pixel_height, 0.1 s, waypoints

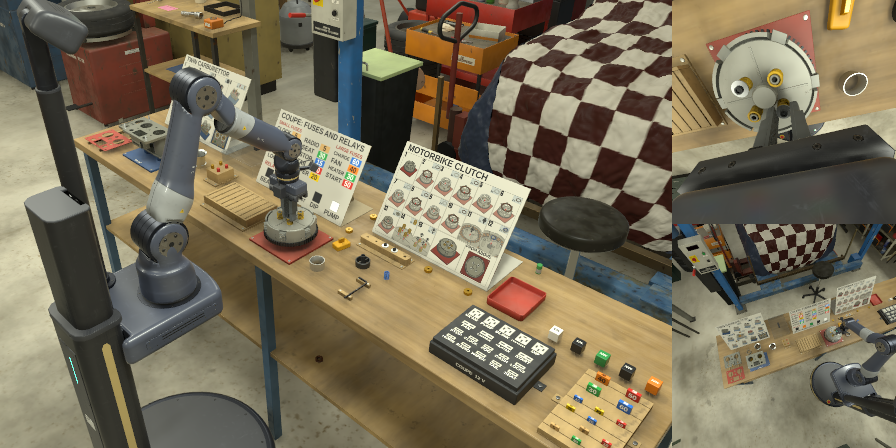R -136 987 1564, 0 100 0, 74 0 -67, 19. Base. Camera 1099, 0 55 84, 100 0 0

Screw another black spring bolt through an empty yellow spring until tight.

R289214113500572500481 B500500500
